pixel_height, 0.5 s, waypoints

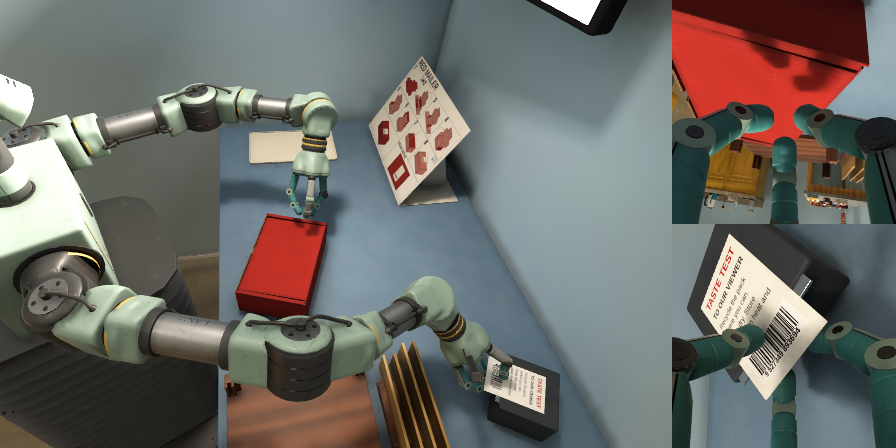R 354 795 333, 66 71 -26, -66 71 26, 30, tips 0 -24 146, 20 11 146, -19 11 145. L -35 733 710, -9 84 -53, 80 38 46, 17, tips 0 17 147, 14 -8 147, -15 -8 147. Base. Camera 870, 4 74 67, 100 -5 0

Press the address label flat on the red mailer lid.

R490373076500500500494t500502500i499500501m500500501 L305210137500500500501t500500500i500500500m500500500 B500500500
